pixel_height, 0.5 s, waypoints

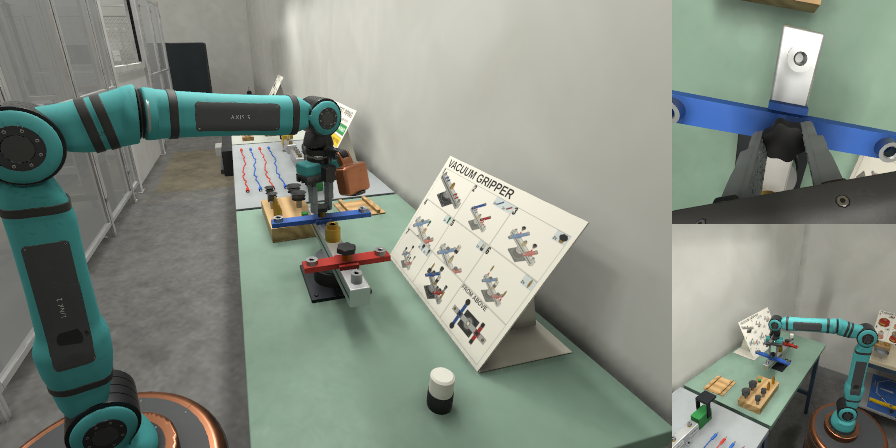R -44 365 920, 0 100 0, 78 0 62, 34. Camera 513, -1 41 91, 100 2 0

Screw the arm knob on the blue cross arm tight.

R321206148500617500490
